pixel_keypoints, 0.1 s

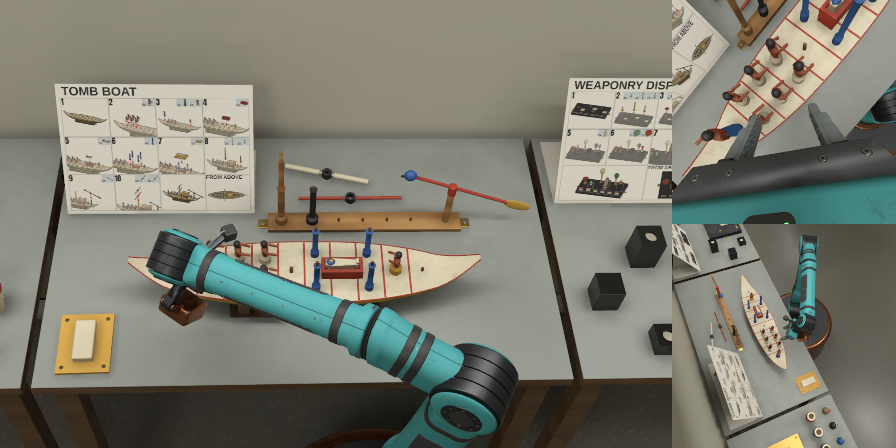R -218 102 1799, 26 20 95, 81 49 -32, 66. Camera 1696, 5 -59 -81

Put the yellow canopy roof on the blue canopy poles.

R332571500333579499369605503
